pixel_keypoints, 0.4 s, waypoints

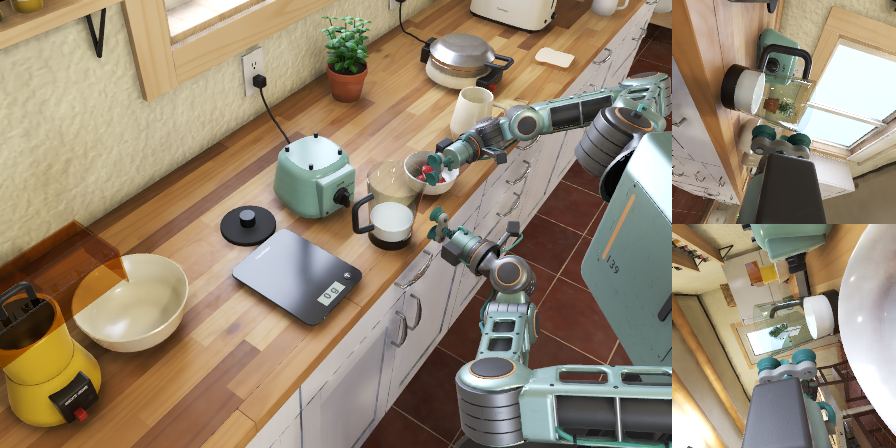R 205 -114 1261, -76 47 -45, 1 70 71, 40. L 191 -2 1146, -64 -51 58, -1 -74 -67, 40. Camera 908, 2 -72 -69

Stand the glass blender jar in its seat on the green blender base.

R615407488577438498576448476 L624528533578477542577488518
